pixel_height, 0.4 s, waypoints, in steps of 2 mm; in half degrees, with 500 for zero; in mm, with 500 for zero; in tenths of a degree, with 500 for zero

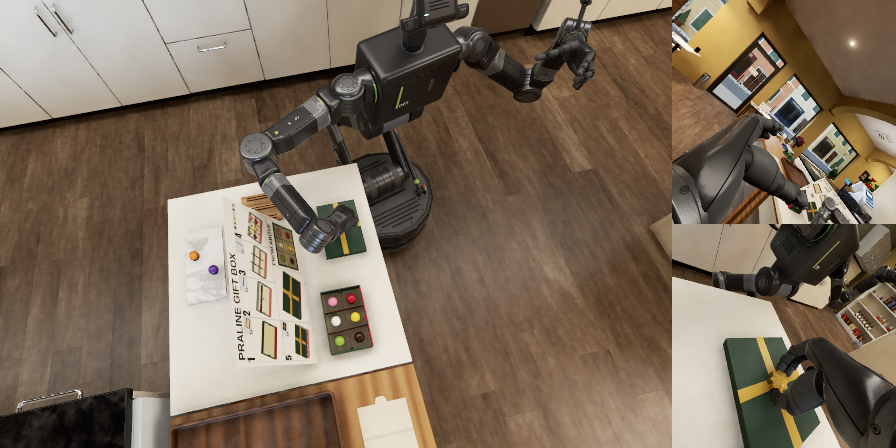R -25 1053 500, 6 99 9, 55 -11 83, 29, tips 15 24 125, 24 69 125, 6 68 125, -10 40 63, -21 40 56. L 542 707 777, -84 -5 -53, -53 25 81, 96, tips 15 12 123, 21 -106 124, 4 -106 125, -13 -107 122, -28 -104 102. Base. Camera 1940, -3 90 43, 100 4 0

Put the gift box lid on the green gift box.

R340223449501500500485t501519495i499491498m500491497r500501495l500500496 L558065616500500500500 B500500500
